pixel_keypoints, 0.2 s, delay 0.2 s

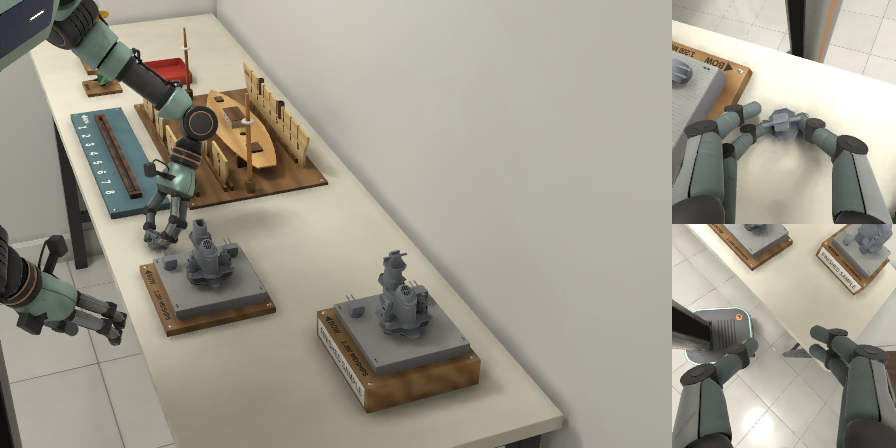R -332 142 1350, 37 44 82, 91 -1 -41, 57, tips 0 -38 145, 12 37 147, -12 37 147. L -349 24 1928, -35 94 -4, -68 -23 69, 31, tips 0 21 146, 12 -33 147, -12 -21 148. Base. Camera 1041, 1 -86 -52

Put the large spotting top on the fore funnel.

R203605500233653501282656499t500500500i500500500m500500500 L341414493314497490325504496t500489497i500500500m500517494 B500500500
